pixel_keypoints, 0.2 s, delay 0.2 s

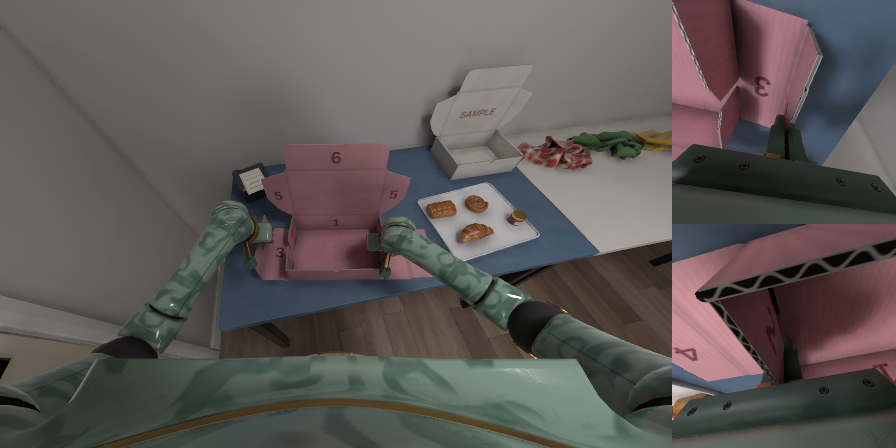R 143 71 726, -1 21 98, -100 2 -1, 3. L -223 50 677, 0 26 97, -100 2 -1, 2. Base. Head 0 55. Camera 653, 0 -57 -82

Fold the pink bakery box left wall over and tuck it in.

R551526509544533508540533508 L416500461428515468432515468 B500500500 E500500
